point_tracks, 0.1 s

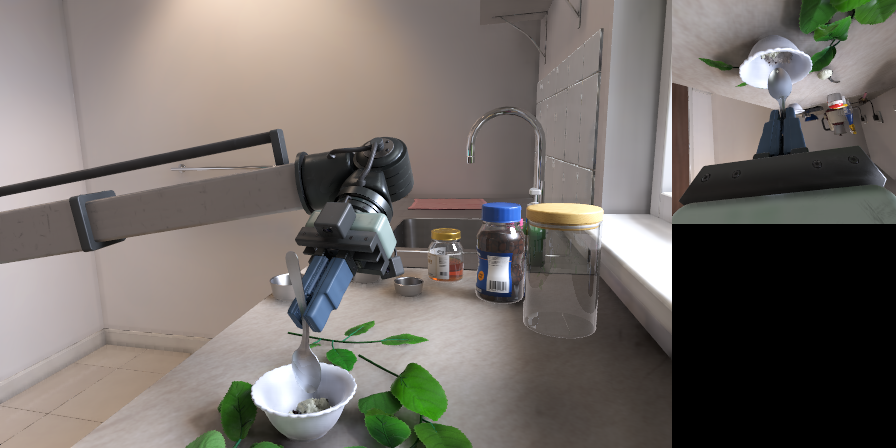R -27 89 477, -40 72 -57, 85 6 -53, 8. Camera 288, -4 -98 -17
0: (353.4, 225.6, 0.545)
1: (296.6, 310.2, 0.484)
2: (319.6, 314.6, 0.469)

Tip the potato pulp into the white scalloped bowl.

0: (353.2, 225.5, 0.544)
1: (299.6, 310.9, 0.482)
2: (316.0, 314.0, 0.471)
